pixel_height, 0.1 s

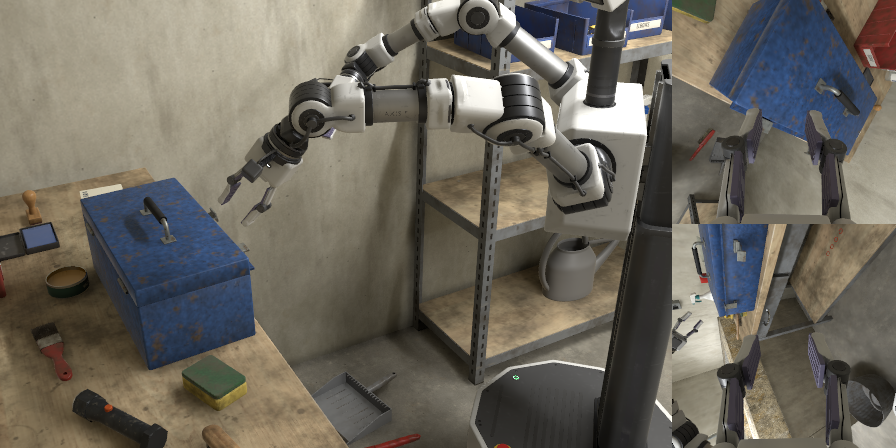R -42 642 1716, -43 50 -75, 21 86 46, 47. L -176 556 1119, -59 80 11, -72 -58 38, 42. Camera 816, -1 47 88, 100 3 0

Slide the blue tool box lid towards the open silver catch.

R314133164486502507494 L224199257507481507492
